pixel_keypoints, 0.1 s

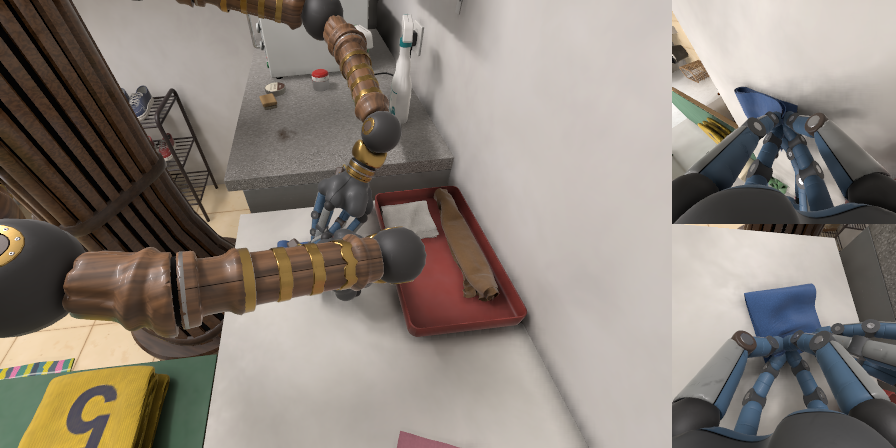R -39 99 690, -44 19 88, 76 -44 48, 4, tips 0 -12 176, 11 -3 175, 1 12 177, -11 5 175. L -34 42 738, -45 81 38, 49 -14 86, 1, tips 0 10 180, 11 -3 183, 0 -11 184, -9 0 180. Base. Camera 1419, -5 -68 -74

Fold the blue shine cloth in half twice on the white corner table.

R508558493478568496485562492t500511494i484503490m499480487r517495490 L508461501486524496484525505t500478486i466503477m500535477r528500480 B500500500
